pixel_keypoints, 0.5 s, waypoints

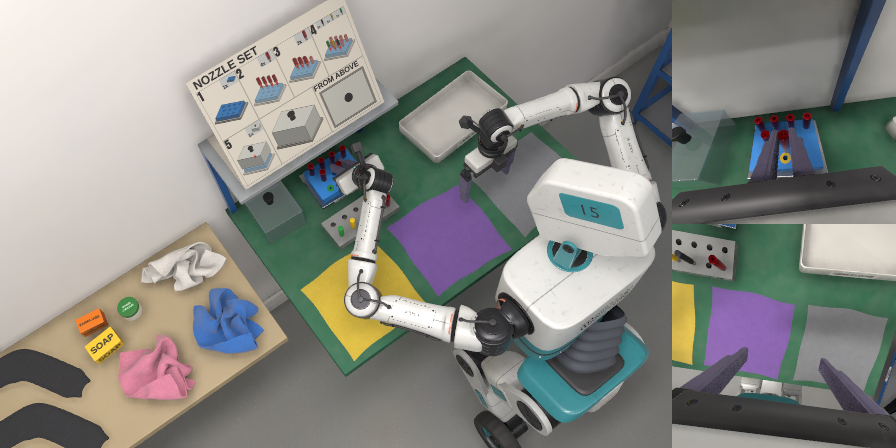R 391 -108 1815, 9 46 88, 81 -55 20, 128. L 6 -166 1965, -38 -23 90, 81 -56 20, 18. Base. Camera 1763, -9 -46 -88

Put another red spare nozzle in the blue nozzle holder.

R651400500625460500668415500 L512417510500402509491410509 B500500500
